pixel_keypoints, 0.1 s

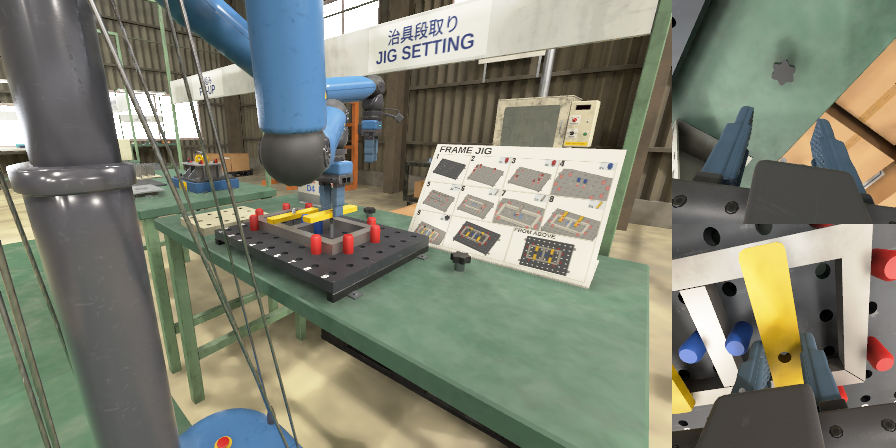R -10 -34 790, 0 96 28, 72 20 -66, 30. L 120 -226 1080, 0 96 29, 31 -27 91, 54. Base. Camera 306, 0 -96 -29

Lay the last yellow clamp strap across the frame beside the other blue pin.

R494407499492478488497480512 L535346500 B500500500
